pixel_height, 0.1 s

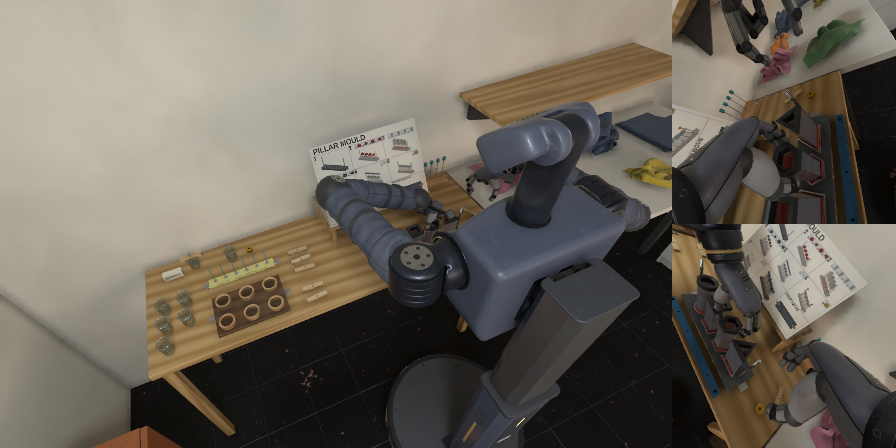R 436 882 945, 0 100 0, -78 0 62, 57, tips 15 11 124, 24 83 125, 6 83 125, -10 40 66, -21 39 60. L 268 972 898, 0 100 0, -61 0 -79, 49, tips 15 -16 124, 23 -80 125, 6 -80 125, -10 -43 56, -22 -42 51. Base. Camera 1097, -6 72 69, 100 8 0

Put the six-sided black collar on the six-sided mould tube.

R480193215t500501500i500500500m500500500r500500500l500500500 L431219146500500500516t500509500i500492500m500492500r500500504l500502504 B500500500
